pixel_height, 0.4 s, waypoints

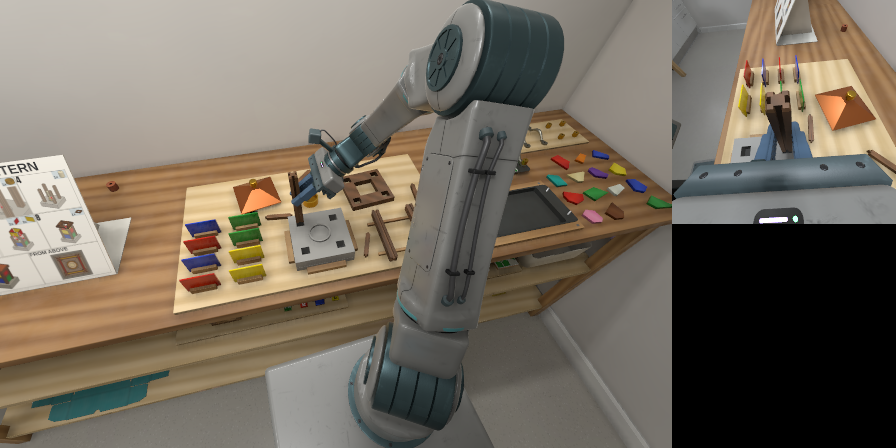R -95 528 502, -74 65 -17, -23 0 97, 19. Camera 682, 0 78 62, 100 0 0

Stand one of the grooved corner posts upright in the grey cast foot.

R296200141500500500489
